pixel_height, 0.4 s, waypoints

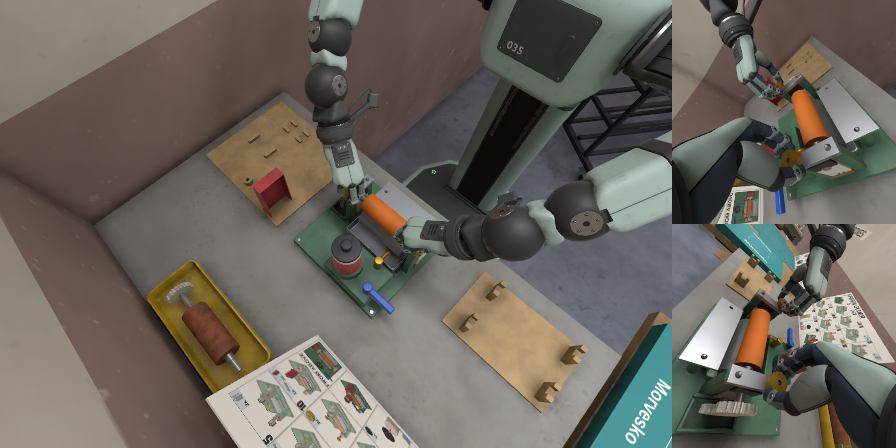R 4 568 342, -1 100 0, 28 0 -96, 20, tips 13 22 104, 21 54 106, 6 55 105, -8 36 47. L 122 568 222, 0 100 0, 90 0 -44, 20, tips 14 -22 104, 20 -54 105, 5 -55 106, -8 -35 47. Base. Camera 715, -4 90 43, 100 5 0

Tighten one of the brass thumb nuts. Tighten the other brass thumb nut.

R349189147499602500485t502517495i498490497m499490496r500499501 L416245148500604501485t498483495i499508497m500508497r500499499 B500500500
